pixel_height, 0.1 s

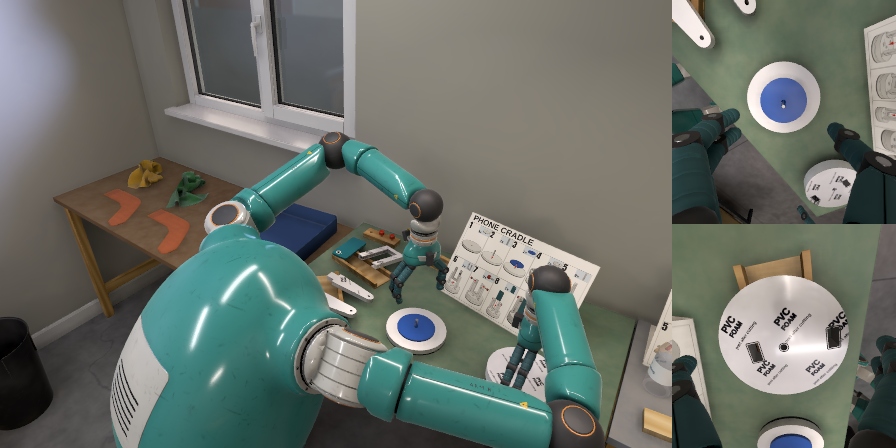R 397 793 682, 0 100 0, -64 0 -77, 126, tips 0 -98 130, 12 97 132, -12 97 132. L 187 714 854, 1 100 1, 95 -1 31, 97, tips 0 58 145, 12 -56 146, -12 -56 146. Base. Camera 855, -1 52 85, 100 2 0

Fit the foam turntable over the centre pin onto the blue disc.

R521373040t500504503i500497502m500497502 L418289141500500500501t500500500i500499500m500499500
